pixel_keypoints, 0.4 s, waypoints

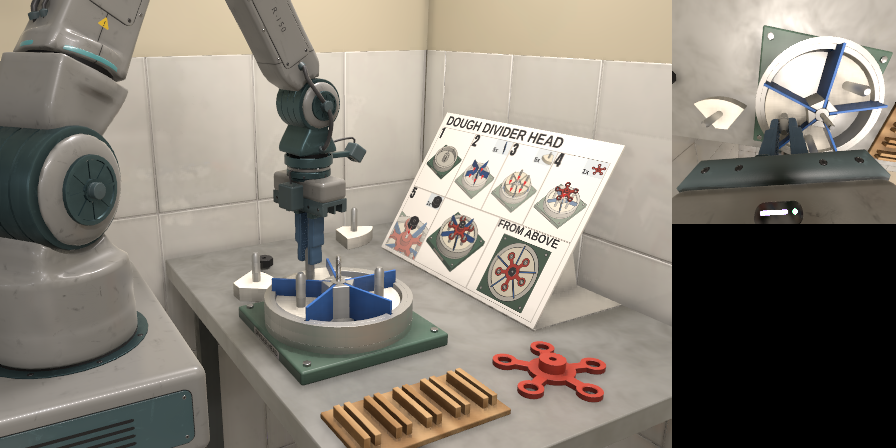R -39 45 971, 0 96 30, 69 22 -70, 13. Base. Camera 1257, 0 -96 -30

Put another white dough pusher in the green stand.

R472439504469553500477558509 B500500500
